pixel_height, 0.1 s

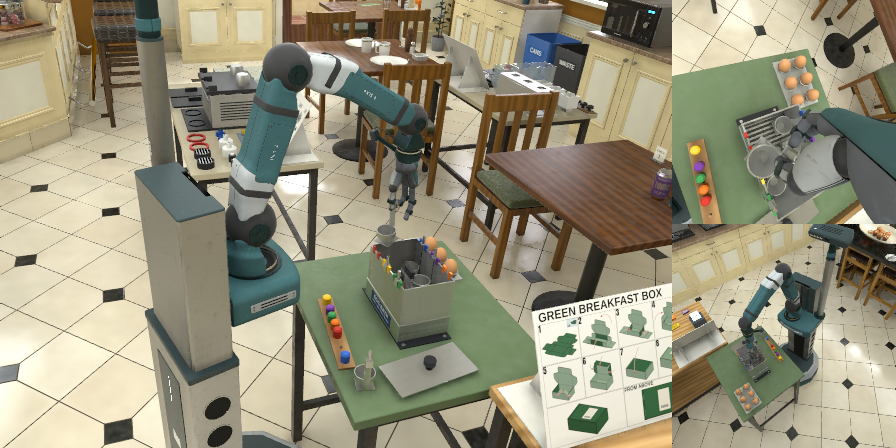R 173 710 1298, -39 82 -42, 57 58 59, 26, tips 19 56 115, 23 76 96, 4 120 123. Base. Camera 1033, 2 51 86, 100 -5 0

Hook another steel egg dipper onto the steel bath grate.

R410207340501526499485t501505496i500499501m500500500 B500500500
